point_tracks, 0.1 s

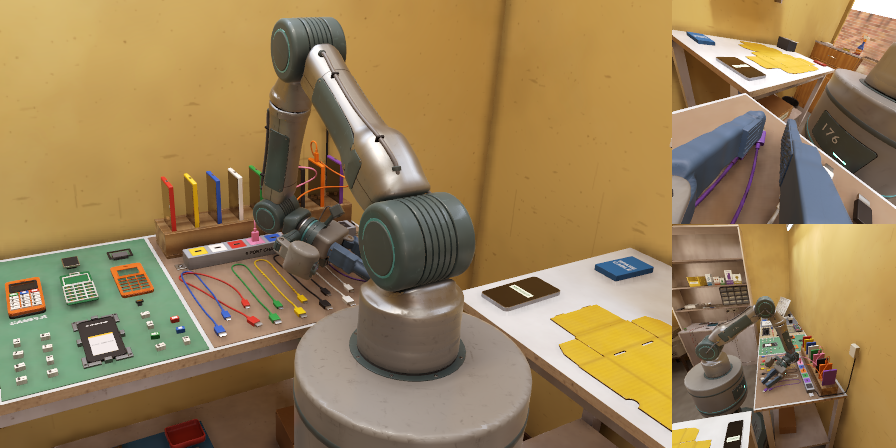R 75 100 1269, 80 51 -31, -51 31 -80, 24. Base. Camera 622, 3 -92 -39
0: (324.5, 242.3, 1.306)
1: (378.3, 269.7, 1.287)
2: (367.9, 278.3, 1.251)
base: (0.000, 0.000, 0.000)

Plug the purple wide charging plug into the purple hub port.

0: (326.9, 243.2, 1.295)
1: (382.8, 267.3, 1.291)
2: (375.7, 276.3, 1.252)
